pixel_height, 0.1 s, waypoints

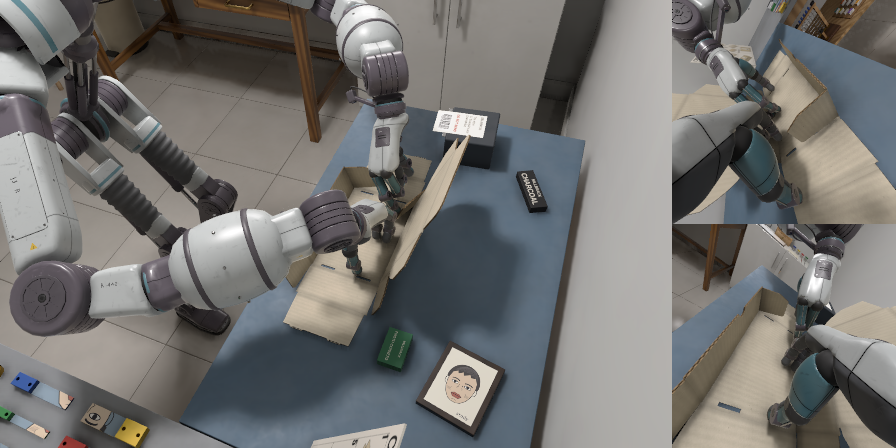R -3 858 621, 7 100 -3, 53 -1 85, 75, tips 21 11 153, 30 106 155, 6 105 154. L 77 850 779, 38 92 -6, 32 -7 94, 61, tips 21 -3 153, 21 -113 154, 8 -54 93. Base. Camera 881, -6 78 63, 100 8 0

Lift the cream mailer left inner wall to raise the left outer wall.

R368257000500502500485t507507501i498498500m500499500 L402189028500500501499t500500500i500501500m500500500 B500500500
